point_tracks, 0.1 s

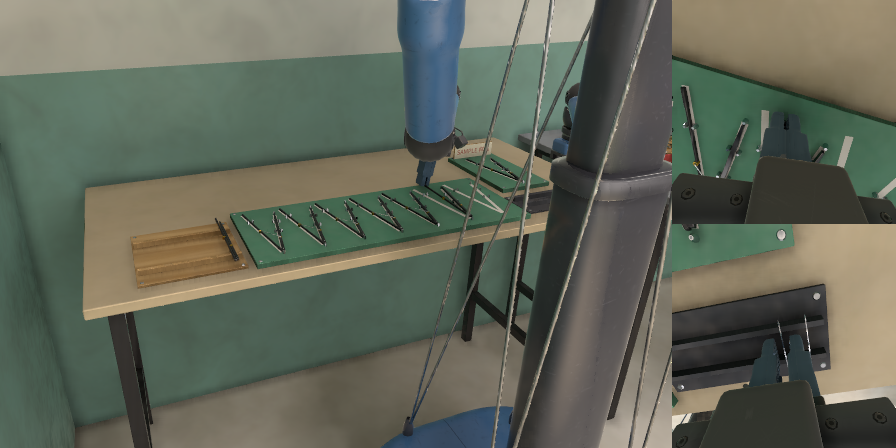R 583 -97 1431, 0 90 43, 93 -16 33, 13. L 225 -113 1460, -17 90 39, 89 -3 45, 3. Base. Camera 547, 0 -90 -43
0: (574.1, 139.0, 1.379)
1: (560.2, 185.6, 1.426)
2: (570.6, 183.9, 1.436)
10: (433.1, 134.4, 1.413)
11: (425.6, 179.2, 1.465)
12: (418.3, 179.2, 1.455)
base: (0.000, 0.000, 0.000)

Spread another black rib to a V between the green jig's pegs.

0: (573.6, 140.5, 1.381)
1: (559.7, 187.1, 1.427)
2: (570.1, 185.3, 1.438)
10: (427.9, 134.6, 1.406)
11: (419.9, 179.5, 1.458)
12: (413.9, 179.7, 1.448)
